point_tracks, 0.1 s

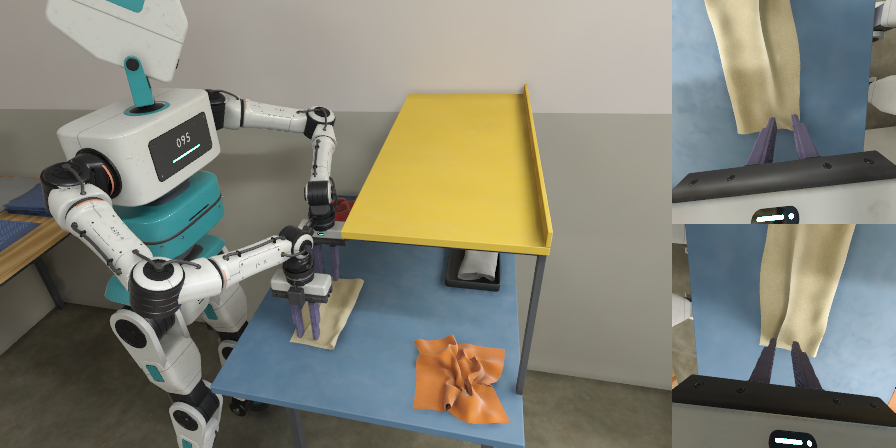R -66 259 1147, 8 85 52, 96 8 -27, 28. L -19 141 1336, 9 85 53, -96 -6 27, 28. Base. Camera 841, -9 -85 -52
0: (301.7, 292.2, 1.085)
1: (298.0, 329.8, 1.153)
2: (317.0, 332.6, 1.140)
10: (323.6, 238.0, 1.272)
11: (319.8, 272.9, 1.342)
12: (336.4, 274.5, 1.329)
base: (0.000, 0.000, 0.000)

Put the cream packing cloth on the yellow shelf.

0: (301.8, 291.5, 1.084)
1: (298.1, 329.2, 1.152)
2: (317.1, 331.9, 1.139)
10: (323.6, 237.3, 1.272)
11: (319.8, 272.3, 1.341)
12: (336.3, 274.0, 1.328)
